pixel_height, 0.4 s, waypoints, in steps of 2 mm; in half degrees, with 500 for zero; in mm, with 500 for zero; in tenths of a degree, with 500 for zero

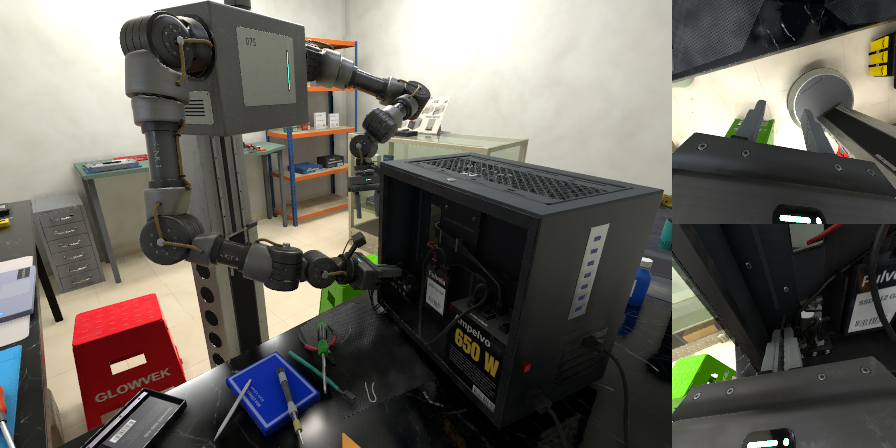R 137 415 758, 89 25 38, 39 -1 -92, 4. L 95 361 1034, 6 97 -23, -97 1 -22, 50. Base. Camera 1321, -1 36 93, 100 2 0

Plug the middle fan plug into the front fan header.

R393275446499500503496 L368213479500500500500 B500500500
